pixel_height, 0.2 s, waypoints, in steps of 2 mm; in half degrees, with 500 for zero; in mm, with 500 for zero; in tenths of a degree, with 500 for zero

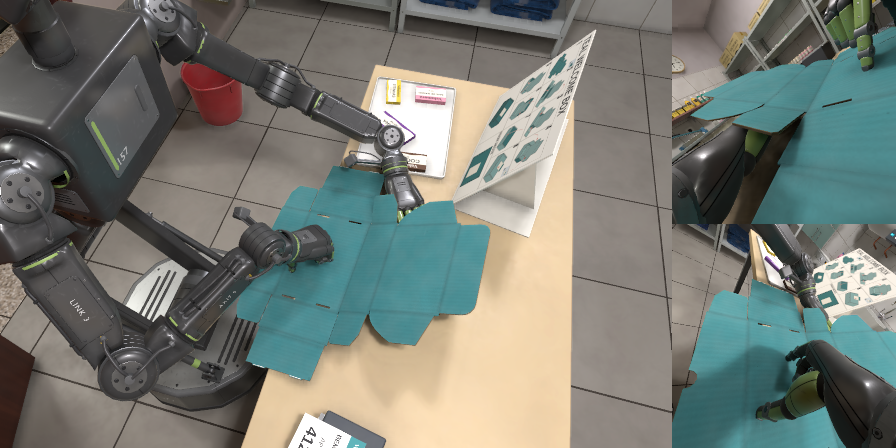R -51 942 535, 4 100 1, 75 -4 66, 56, tips 26 2 126, 16 101 125, 6 44 75, -10 40 66, -21 39 60. L 152 992 630, 7 87 -49, -22 49 84, 29, tips 54 -104 76, 27 -143 97, 5 -153 102, -17 -145 97, -40 -121 88. Base. Camera 1759, 0 83 55, 100 0 0

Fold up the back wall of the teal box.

R309262400494501505498t495496500i502490502m500500500r500500500l500500500 L397231389500502499499t504500497i500500500m500500500r500500500l500499498 B500500500
